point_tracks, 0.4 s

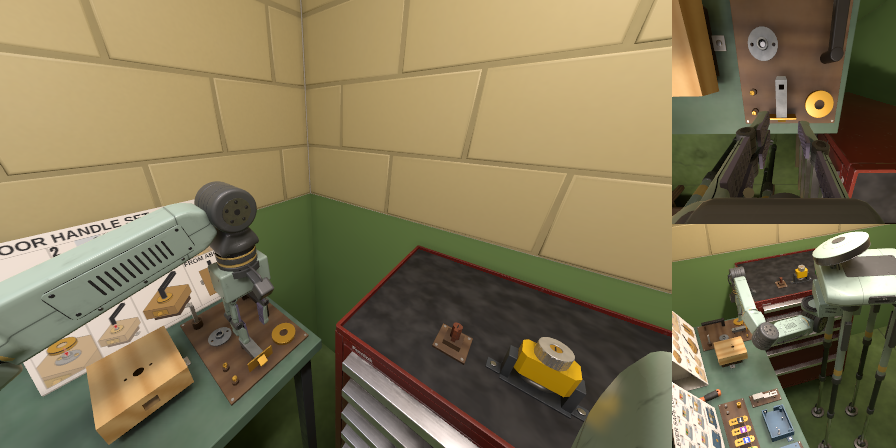R -167 195 446, 0 91 43, 66 -32 68, 36. Base. Camera 475, 0 -91 -42
0: (240.1, 272.2, 0.395)
1: (237.5, 330.3, 0.427)
2: (263.4, 312.7, 0.466)
base: (0.000, 0.000, 0.000)

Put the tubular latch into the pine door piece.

0: (240.5, 287.8, 0.414)
1: (238.0, 342.3, 0.446)
2: (262.7, 324.4, 0.485)
